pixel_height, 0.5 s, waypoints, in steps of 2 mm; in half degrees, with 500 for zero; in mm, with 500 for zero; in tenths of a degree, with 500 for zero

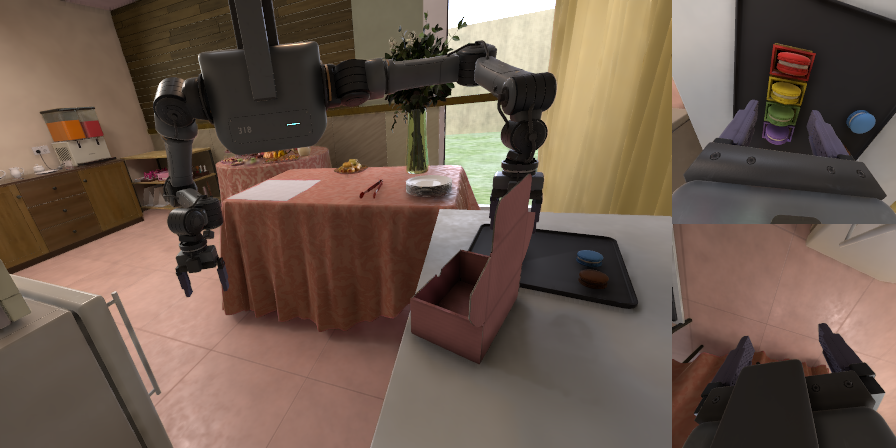R -424 456 749, 0 100 0, -99 0 -13, 94. L 386 313 669, 0 100 1, 86 0 -51, 70. Base. Camera 1184, -4 37 93, 99 11 0

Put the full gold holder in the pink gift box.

R206287364 L509243410499500501500 B500500500
